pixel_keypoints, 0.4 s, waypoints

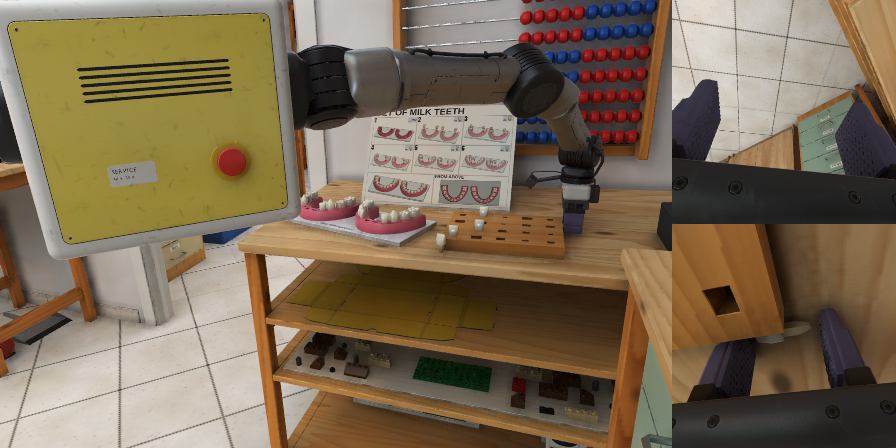R 557 -1 1137, 6 94 33, 38 -32 86, 54. L -399 -261 1016, 6 94 32, 93 -17 32, 94. Base. Camera 1196, -6 -94 -32

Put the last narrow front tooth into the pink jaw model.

R739424501734503509733493492 B500500500
